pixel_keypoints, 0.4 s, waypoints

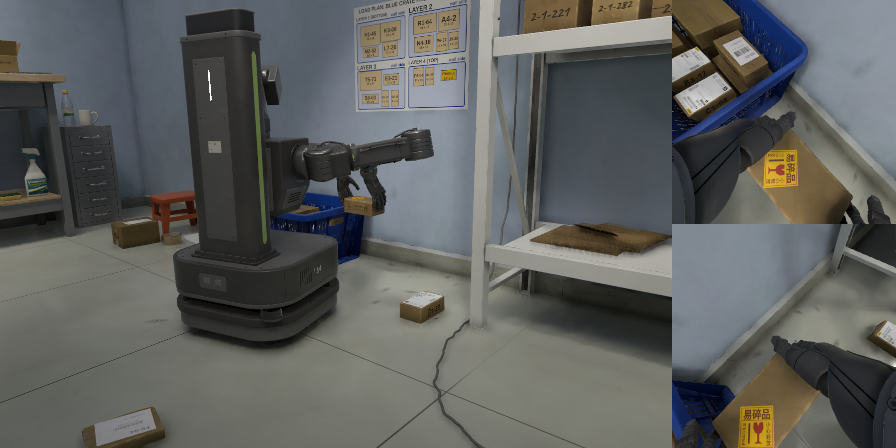R 130 -111 1965, -33 47 82, 75 66 -8, 24, tips 58 73 73, 27 106 94, 5 113 100, -17 106 96, -38 90 82. L 92 -119 2000, 74 66 -15, 27 -49 -83, 23, tips 57 -74 72, 26 -105 94, 5 -113 100, -17 -106 95, -38 -89 82. Base. Camera 673, -3 -97 -22

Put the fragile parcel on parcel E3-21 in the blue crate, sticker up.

R526424551513443548517450549t500500500i500493505m500498501r501496502l501493503 L486419545508443548506449541t500500500i499506503m500502501r500503502l502505504 B500500500
